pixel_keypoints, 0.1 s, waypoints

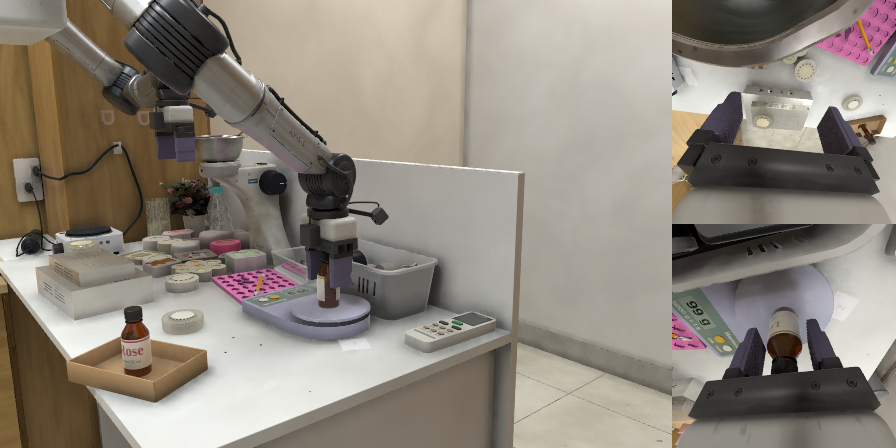R -12 88 991, 1 98 19, 61 14 -78, 53. L -349 -151 1263, 2 98 19, 61 14 -78, 94. Camera 364, -2 -98 -19

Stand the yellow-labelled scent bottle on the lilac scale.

R490420488477519492506532483 L336312500
